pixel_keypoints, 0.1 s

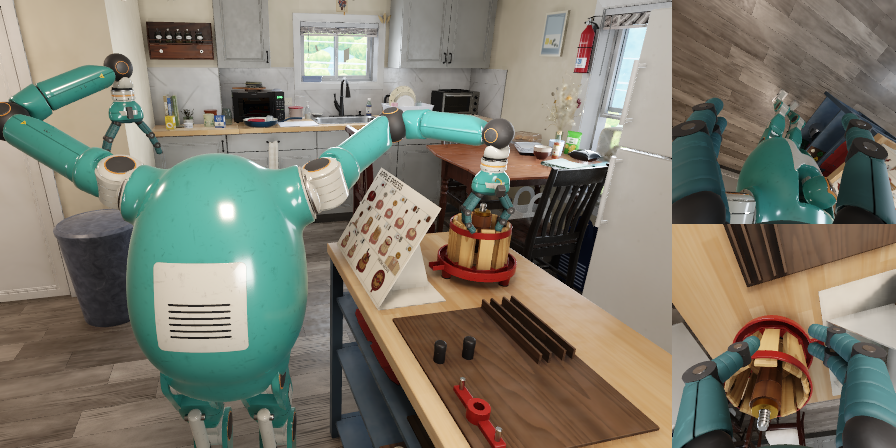R 381 5 1108, 0 93 37, -100 0 -2, 53, tips 0 -36 145, 12 34 146, -12 35 146. L -593 -208 1265, 0 93 36, 76 -23 61, 126, tips 0 75 145, 12 -74 147, -12 -74 147. Base. Camera 605, 1 -93 -36

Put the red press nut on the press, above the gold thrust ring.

R653450459660521461634521460t500500500i500500500m500500500 L290330500
